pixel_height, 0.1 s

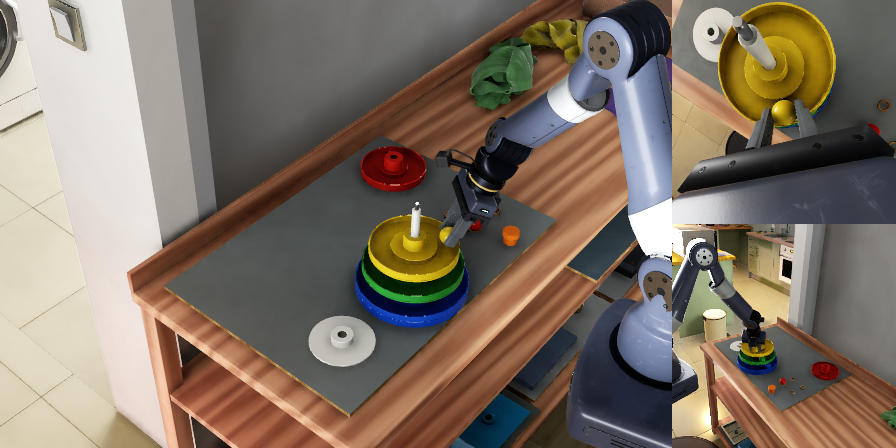R 211 1139 1307, -40 91 -4, -10 0 99, 33. Base. Camera 1280, 0 65 76, 100 0 0

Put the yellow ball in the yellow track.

R448236131500500500498
